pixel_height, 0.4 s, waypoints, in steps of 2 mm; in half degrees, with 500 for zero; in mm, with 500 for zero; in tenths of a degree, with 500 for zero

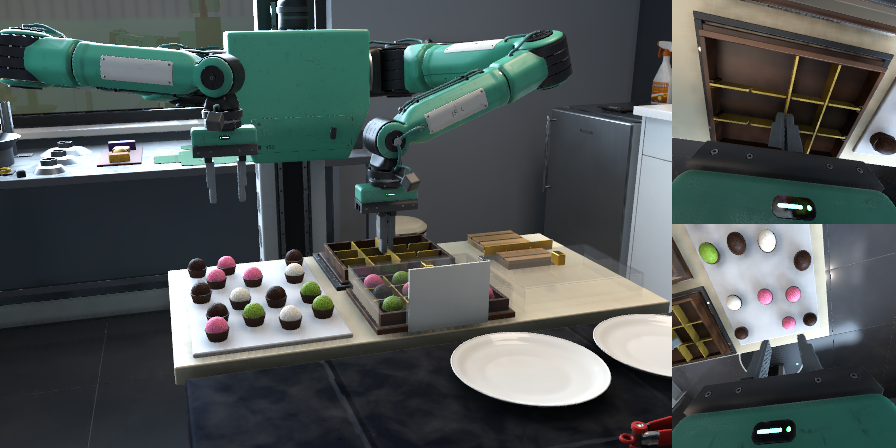R -199 283 1188, 0 100 0, -98 0 -20, 39. L 88 406 1257, 0 100 0, -97 0 -25, 1. Base. Camera 1205, -1 28 96, 100 2 0

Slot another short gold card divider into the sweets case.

R227194461 L385248395500500500499 B500500500
